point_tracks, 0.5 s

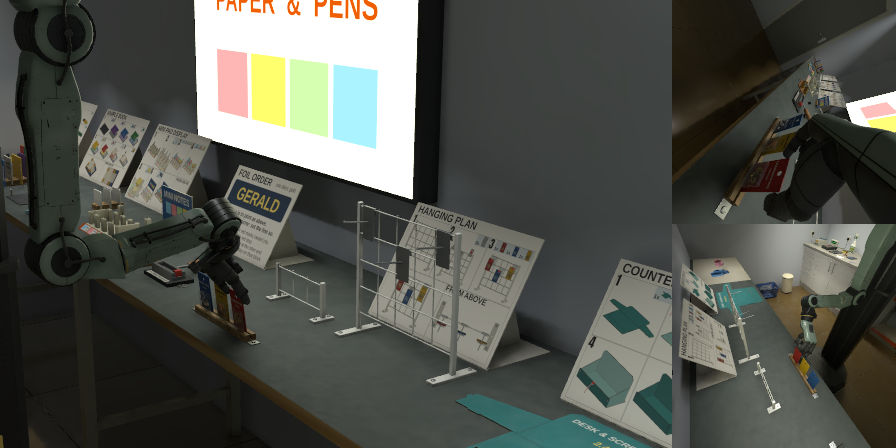R -229 155 2172, 40 78 49, -57 -20 80, 41, tips 19 15 149, 20 98 150, 8 52 89, -13 48 80. Base. Camera 796, 1 -97 -25
0: (208.7, 251.1, 2.114)
1: (240.0, 295.2, 2.148)
2: (226.8, 288.2, 2.197)
3: (0.019, 0.015, 0.149)
4: (0.020, 0.098, 0.150)
5: (0.008, 0.052, 0.089)
6: (-0.013, 0.048, 0.080)
base: (0.000, 0.000, 0.000)

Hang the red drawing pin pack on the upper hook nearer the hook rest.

0: (209.4, 251.2, 2.114)
1: (239.6, 294.7, 2.152)
2: (228.5, 288.8, 2.193)
3: (0.019, 0.020, 0.149)
4: (0.020, 0.090, 0.150)
